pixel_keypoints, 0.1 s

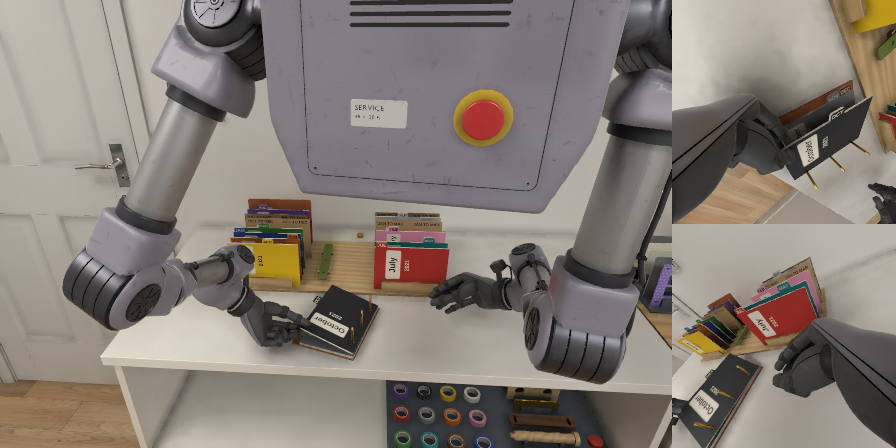R 221 166 992, -87 42 25, 12 -33 94, 4, tips 15 37 125, 21 57 125, 5 57 125, -12 57 122, -30 58 110. L -70 220 974, 98 20 7, 20 -74 -65, 1, tips 15 -38 124, 21 -55 125, 5 -53 125, -12 -43 55, -28 -40 51. Base. Camera 690, -2 -89 -46

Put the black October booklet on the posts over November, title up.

R650579500t500500500i500500500m500499500r500500500l500500500 L411632496467644498464656503t500501499i500498500m500498500r500500500l500500500 B500500500
